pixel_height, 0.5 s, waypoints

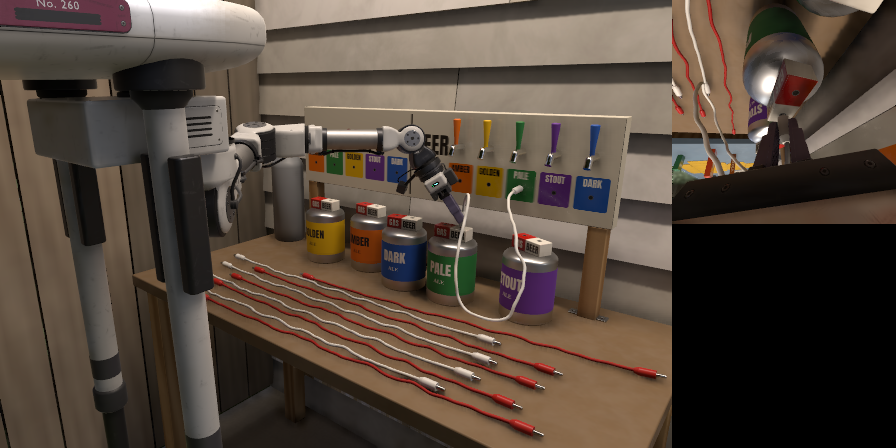R 296 320 1206, 55 83 -11, 20 0 98, 14. Base. Camera 539, 0 27 96, 100 1 0

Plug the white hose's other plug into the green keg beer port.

R458226191499500504486
